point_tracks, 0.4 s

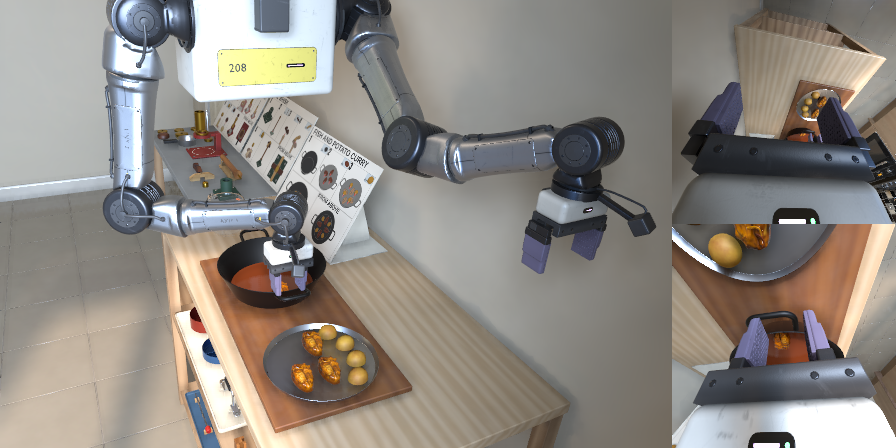R -105 132 1195, -5 89 45, -90 16 -41, 45. L 341 46 834, -4 89 45, -90 16 -41, 94. Base. Camera 786, 5 -89 -45
0: (287.6, 234.9, 1.141)
1: (300.9, 280.2, 1.209)
2: (273.1, 286.3, 1.182)
10: (577.5, 180.4, 0.780)
11: (530.5, 260.5, 0.810)
12: (585.0, 246.6, 0.857)
base: (0.000, 0.000, 0.000)

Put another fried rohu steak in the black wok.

0: (297.6, 266.2, 1.040)
1: (312.1, 313.7, 1.108)
2: (280.6, 321.5, 1.080)
